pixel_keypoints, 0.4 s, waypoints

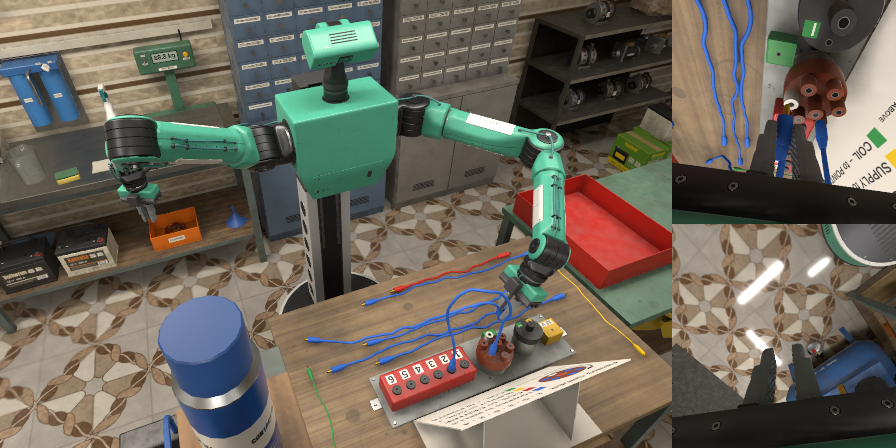R -597 -21 1421, 4 76 65, 99 7 -14, 17. L 440 233 1175, -36 79 49, 34 60 -72, 15. Base. Camera 1128, -3 -76 -65

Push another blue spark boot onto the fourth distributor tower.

R302443500 L709618478676670463671660454 B500500500
